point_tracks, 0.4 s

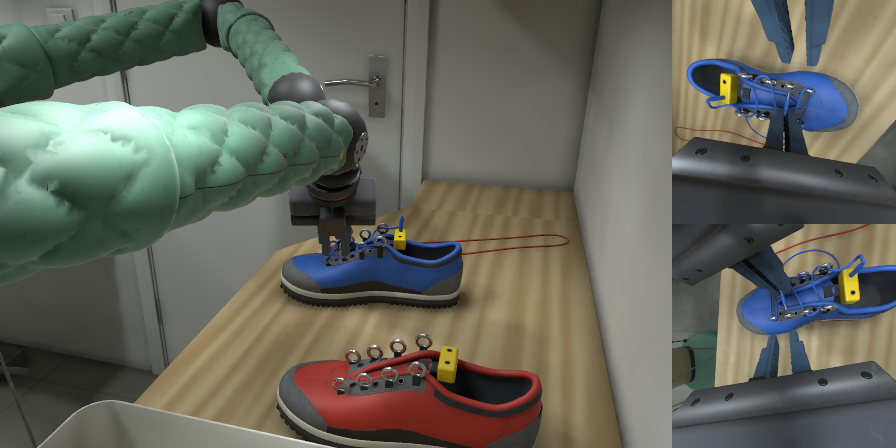R -1 31 845, 3 64 77, 100 0 -4, 16. L 10 9 922, 33 92 21, -93 27 26, 4. Base. Camera 467, -1 -92 -38
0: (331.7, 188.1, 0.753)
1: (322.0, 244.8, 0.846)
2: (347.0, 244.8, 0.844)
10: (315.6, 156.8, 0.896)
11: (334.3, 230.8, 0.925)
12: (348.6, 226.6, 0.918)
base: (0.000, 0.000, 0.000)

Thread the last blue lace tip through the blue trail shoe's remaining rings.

0: (336.1, 195.5, 0.770)
1: (326.9, 250.4, 0.863)
2: (350.2, 250.3, 0.861)
10: (319.1, 162.3, 0.905)
11: (337.2, 236.9, 0.923)
12: (349.3, 233.4, 0.918)
